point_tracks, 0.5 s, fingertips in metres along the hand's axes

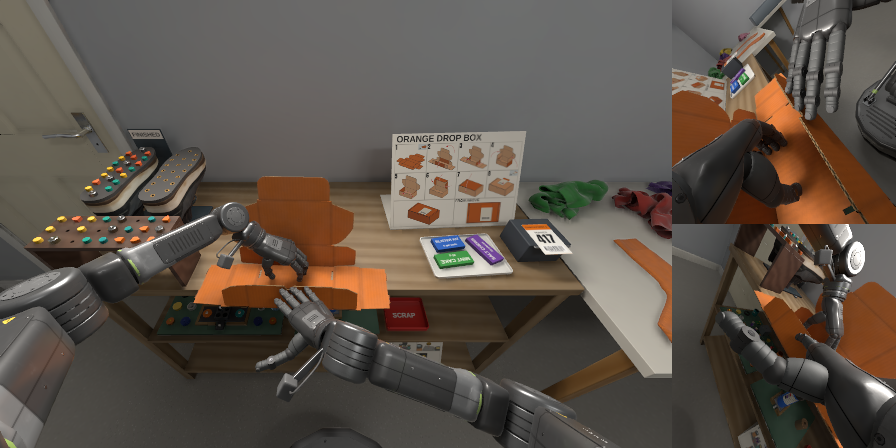R -72 253 583, -10 63 77, -61 -65 46, 96, tips 120 32 42, 26 143 97, 5 158 97, -16 147 94, -43 124 83. L -139 142 709, 1 72 69, -100 -2 3, 59, tips 16 -11 124, 21 -85 126, 4 -86 125, -12 -85 121, -26 -83 111. Base. Head 0 42. Camera 1408, 0 -73 -69
0: (303.0, 316.4, 0.491)
1: (317.8, 358.0, 0.557)
2: (289.4, 314.3, 0.610)
3 thumb: (0.120, 0.032, 0.042)
4 index: (0.026, 0.143, 0.097)
5 middle: (0.005, 0.158, 0.097)
6 ring: (-0.016, 0.147, 0.094)
7 little: (-0.043, 0.124, 0.083)
10: (277.4, 246.0, 0.625)
11: (270.1, 274.5, 0.710)
12: (298.8, 275.3, 0.707)
13 thumb: (0.016, -0.011, 0.124)
14 index: (0.021, -0.085, 0.126)
15 middle: (0.004, -0.086, 0.125)
16 ring: (-0.012, -0.085, 0.121)
17 little: (-0.026, -0.083, 0.111)
base: (0.000, 0.000, 0.000)
head: (0.002, 0.732)

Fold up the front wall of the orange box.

0: (302.5, 302.4, 0.539)
1: (320.9, 347.9, 0.588)
2: (294.4, 310.2, 0.655)
4 index: (0.027, 0.144, 0.096)
5 middle: (0.004, 0.154, 0.101)
6 ring: (-0.024, 0.141, 0.102)
7 little: (-0.038, 0.124, 0.084)
10: (278.6, 250.4, 0.633)
11: (268.9, 278.0, 0.716)
12: (299.7, 279.5, 0.714)
13 thumb: (0.015, -0.007, 0.124)
14 index: (0.021, -0.088, 0.125)
15 middle: (0.005, -0.087, 0.126)
17 little: (-0.027, -0.087, 0.109)
